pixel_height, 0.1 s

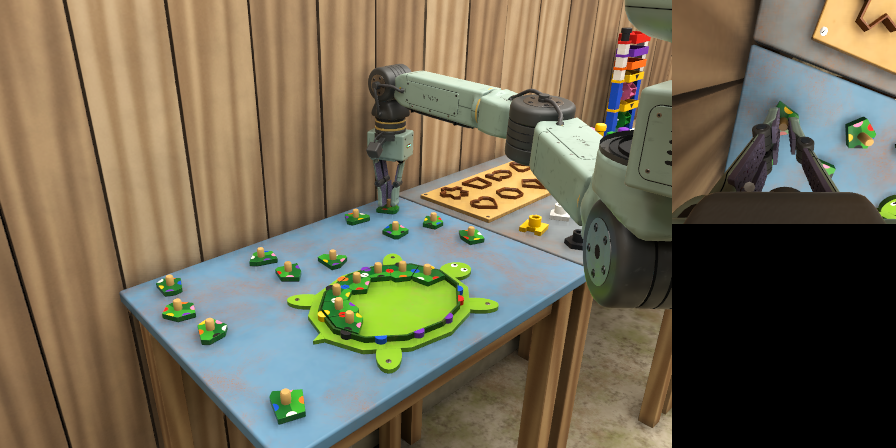R 103 463 1160, 0 100 0, 85 0 -52, 10. Base. Camera 497, -1 41 91, 100 3 0

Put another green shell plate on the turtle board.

R390188053500504500496 B500500500
